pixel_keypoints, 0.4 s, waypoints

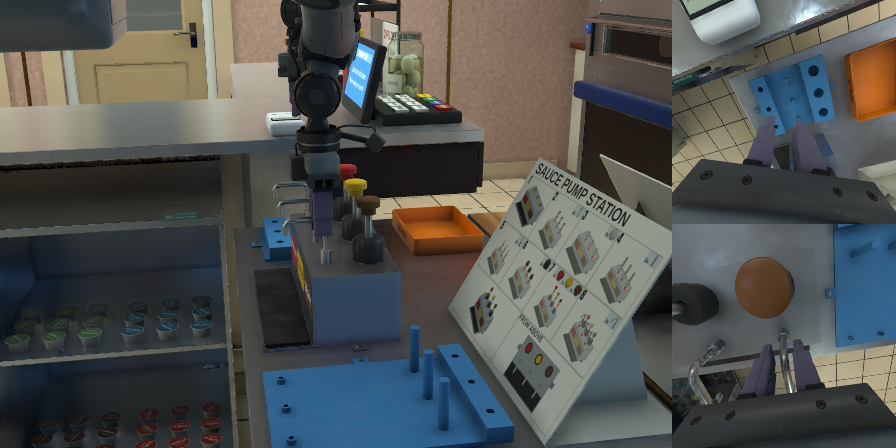R -23 2 1243, 2 95 30, 15 30 -94, 26. L -68 -243 1688, 2 95 31, 93 10 -35, 26. Base. Camera 561, -2 -95 -31

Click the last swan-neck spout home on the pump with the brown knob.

R472338485473447486477458485 L466245500 B500500500
